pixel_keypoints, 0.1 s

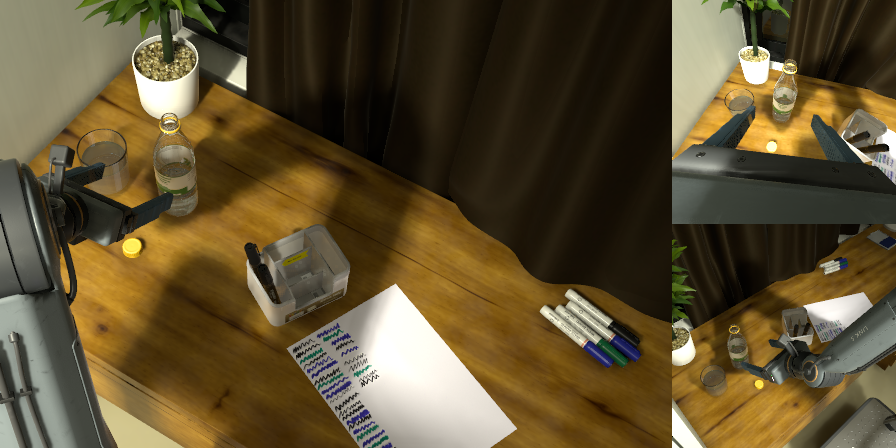R -299 -54 1451, 31 -24 92, 90 39 -20, 105. Camera 1362, 6 -56 -82

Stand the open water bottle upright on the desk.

done
